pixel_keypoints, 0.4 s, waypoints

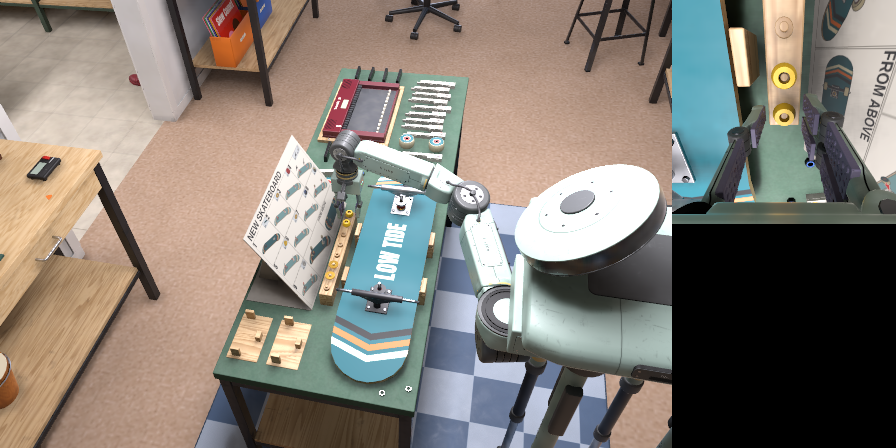R 40 -40 1793, 6 69 72, -97 -14 21, 40. Base. Camera 1346, -7 -69 -72

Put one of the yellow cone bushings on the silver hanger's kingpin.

R510435500518480502507478499 B500500500
